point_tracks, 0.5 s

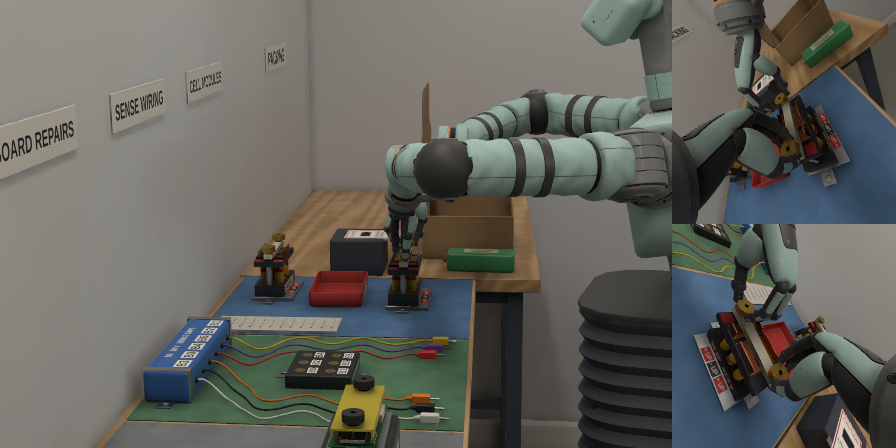R 140 33 2156, 3 98 21, -96 9 -26, 17, tips 12 27 104, 20 57 104, 5 55 104. L 123 55 2051, 1 98 20, 18 19 -97, 17, tips 13 -26 103, 20 -56 105, 5 -55 104. Base. Camera 588, -2 -98 -21
0: (406.4, 178.9, 2.131)
1: (416.4, 239.4, 2.161)
2: (398.5, 241.2, 2.151)
3: (0.012, 0.027, 0.104)
4: (0.020, 0.057, 0.104)
5: (0.005, 0.055, 0.104)
10: (402.2, 188.2, 2.027)
11: (404.6, 255.1, 2.033)
12: (399.9, 250.7, 2.069)
13: (0.013, -0.026, 0.103)
14: (0.020, -0.056, 0.105)
15: (0.005, -0.055, 0.104)
base: (0.000, 0.000, 0.000)

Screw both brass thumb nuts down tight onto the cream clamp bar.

0: (405.0, 179.5, 2.130)
1: (416.7, 240.5, 2.157)
2: (395.6, 241.4, 2.154)
3: (0.013, 0.024, 0.104)
4: (0.020, 0.060, 0.104)
5: (0.005, 0.057, 0.105)
10: (401.2, 189.5, 2.028)
11: (402.1, 256.6, 2.031)
12: (401.4, 251.4, 2.072)
13: (0.013, -0.023, 0.103)
14: (0.020, -0.059, 0.105)
15: (0.005, -0.058, 0.105)
